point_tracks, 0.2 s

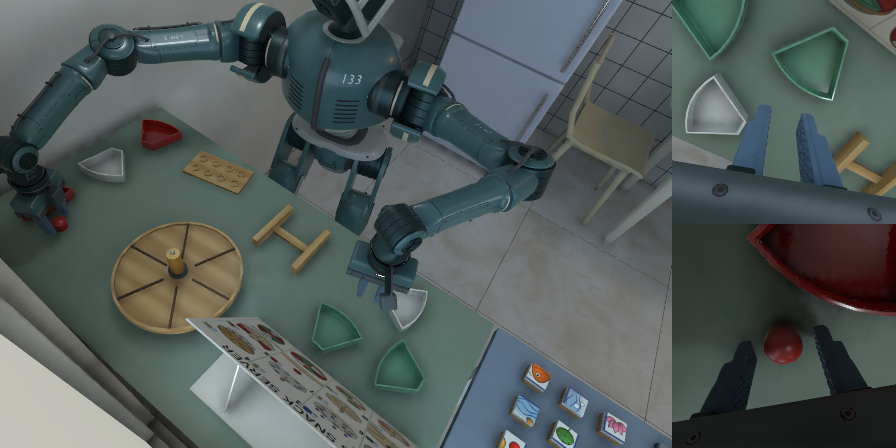R -649 -10 954, -15 59 79, 9 -79 60, 50. L 65 131 782, -15 59 79, -95 -31 5, 24. Base. Camera 870, 14 -59 -79
0: (32.9, 184.6, 0.858)
1: (47.7, 231.0, 0.932)
2: (62.8, 207.2, 0.975)
10: (384.4, 258.6, 0.687)
11: (358.0, 287.8, 0.783)
12: (379.8, 295.2, 0.781)
base: (0.000, 0.000, 0.000)

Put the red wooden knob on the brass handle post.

0: (35.5, 188.4, 0.868)
1: (54.5, 227.2, 0.954)
2: (60.8, 217.0, 0.972)
10: (384.4, 258.7, 0.687)
11: (358.1, 287.9, 0.783)
12: (379.8, 295.3, 0.781)
